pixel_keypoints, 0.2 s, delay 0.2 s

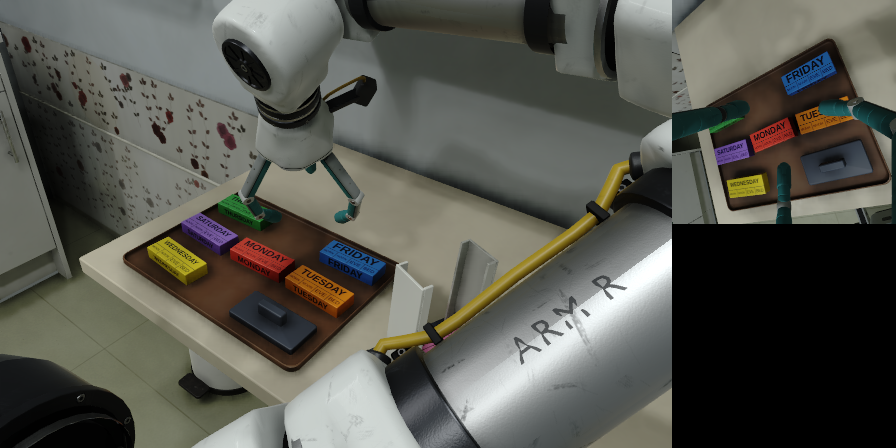R -35 -32 680, 4 39 92, -3 92 -39, 79, tips 0 -46 199, 40 23 199, -40 23 200. Camera 1337, 4 -82 -57

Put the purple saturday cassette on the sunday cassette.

R394401653424428625389511627i500500500m500500500
